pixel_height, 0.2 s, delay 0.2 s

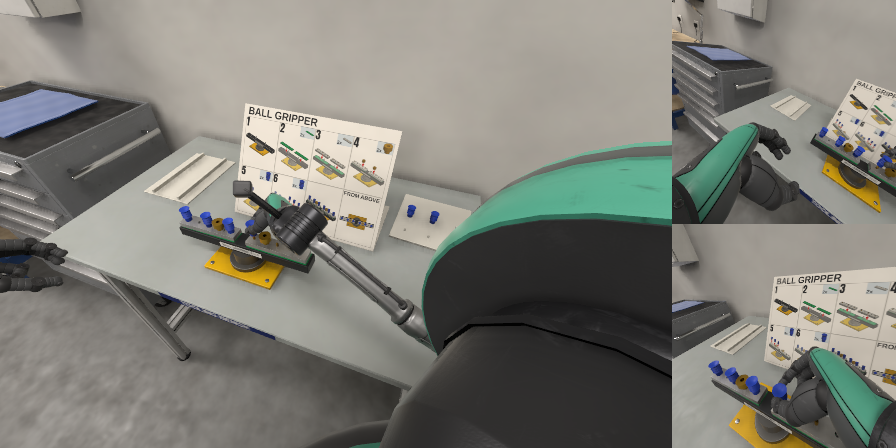R -171 432 440, -68 72 15, 16 -6 98, 7, tips 16 31 124, 16 61 125, 6 45 63, -10 43 56, -22 41 51. L -455 384 283, 66 64 39, 51 0 -86, 40, tips 15 -19 124, 24 -75 125, 7 -74 125, -10 -40 66, -22 -39 59. Base. Head -42 43. Camera 567, 1 70 72, 100 -2 0

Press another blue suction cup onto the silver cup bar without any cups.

R252227127497499500493t502517495i502483494m500500500r500500500l500500500 L052267183500500500501t500500500i500500500m500500500r500500500l500500500 B500500500 E501500
